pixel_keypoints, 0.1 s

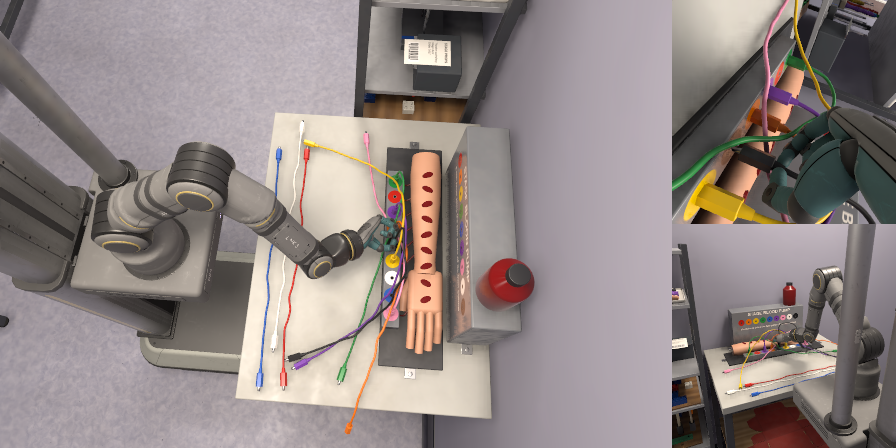R 140 34 1058, 87 33 37, 24 -94 26, 0, tips 15 31 91, 16 46 92, 5 37 53. Base. Camera 1901, -1 -35 -94

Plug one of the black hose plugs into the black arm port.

R515496504560527504562515504t501505498i501496498m500500500 B500500500
